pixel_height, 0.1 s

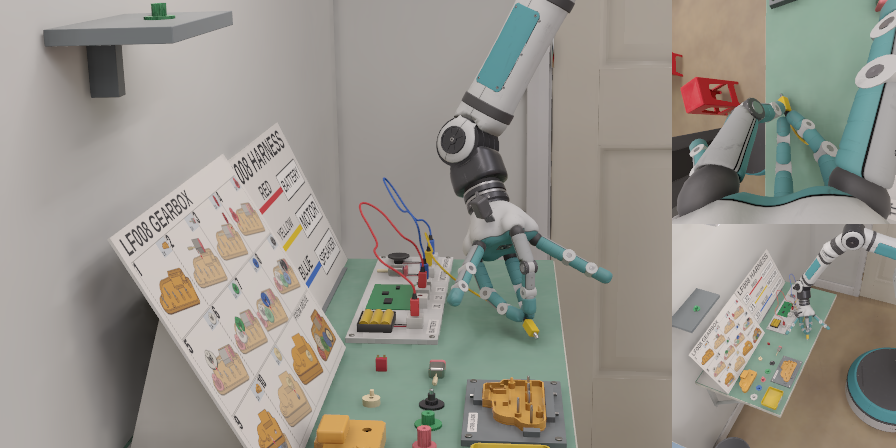R 234 479 1419, 23 78 -59, -29 63 72, 7, tips 0 -11 147, 113 -37 129, 7 9 147, -7 9 147, -112 -36 130. Camera 521, -1 24 97, 100 4 0

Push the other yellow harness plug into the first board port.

R524312034500500500497t500500500i500500500m496499499r504500499l499500499
